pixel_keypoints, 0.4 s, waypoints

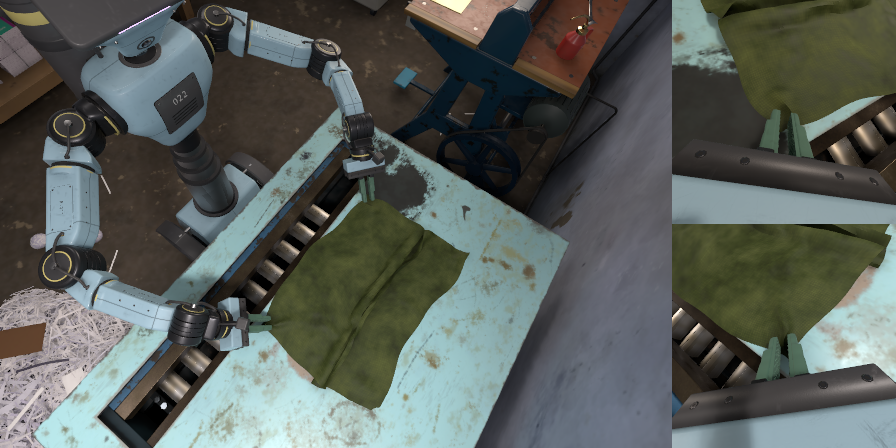R -179 252 904, 63 20 75, 19 90 -40, 12. L 96 -81 1065, 15 90 42, -96 23 -15, 13. Camera 1803, 5 -40 -91

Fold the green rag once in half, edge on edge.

R390648506428640505430655508 L526402504528461506535458505
